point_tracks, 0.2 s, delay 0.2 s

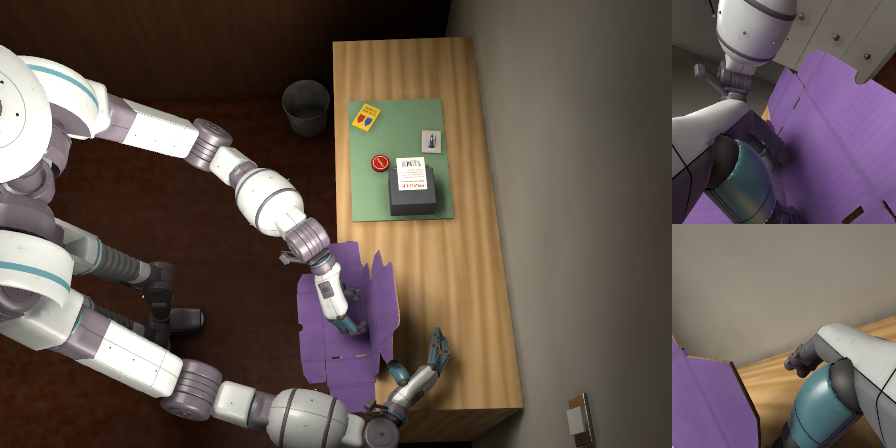R 183 291 1556, -11 -70 71, 97 -24 -9, 119, tips 23 -11 153, 30 129 154, 6 131 155. L 49 226 1621, 56 36 74, -9 -87 49, 55, tips 17 -20 154, 31 -96 154, 6 -95 154. Base. Camera 2393, -3 -42 -91
0: (419.1, 383.8, 1.471)
1: (381.6, 347.3, 1.561)
2: (436.7, 334.7, 1.550)
3: (0.023, -0.011, 0.153)
4: (0.030, 0.129, 0.154)
5: (0.006, 0.131, 0.155)
10: (327.4, 298.1, 1.532)
11: (352.7, 297.5, 1.640)
12: (355.6, 324.9, 1.603)
13: (0.017, -0.020, 0.154)
14: (0.031, -0.096, 0.154)
15: (0.006, -0.095, 0.154)
base: (0.000, 0.000, 0.000)

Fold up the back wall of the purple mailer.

0: (405.3, 385.4, 1.461)
1: (370.0, 347.2, 1.552)
2: (425.9, 337.1, 1.540)
3: (0.027, -0.018, 0.151)
4: (0.030, 0.130, 0.154)
5: (0.006, 0.131, 0.154)
10: (329.4, 300.2, 1.550)
11: (354.0, 299.2, 1.657)
12: (357.0, 325.7, 1.622)
13: (0.029, -0.023, 0.154)
14: (0.031, -0.097, 0.156)
15: (0.006, -0.096, 0.154)
